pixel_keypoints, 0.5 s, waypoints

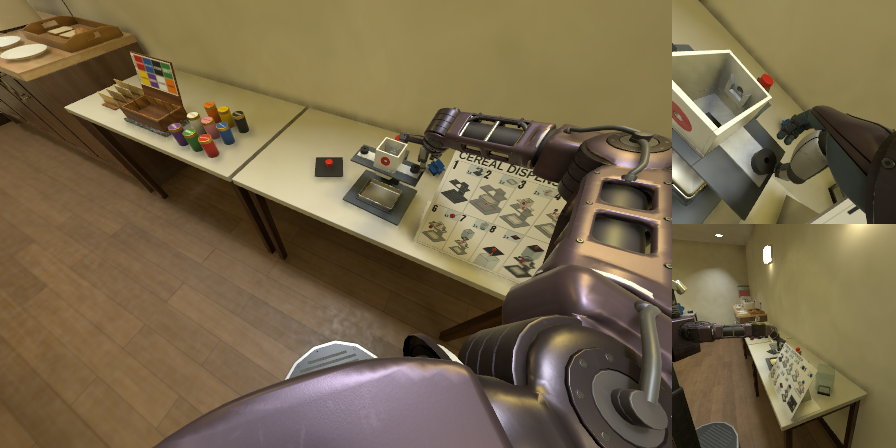R 255 -179 671, 0 57 82, 38 -76 52, 29, tips 6 22 103, 20 64 106, 6 65 105, -9 34 55, -19 34 49. Base. Camera 638, 0 -56 -83

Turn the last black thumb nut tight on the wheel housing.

R589352505574417499578399509t508488502i500500500m500501500r500499500l500500500 B500500500
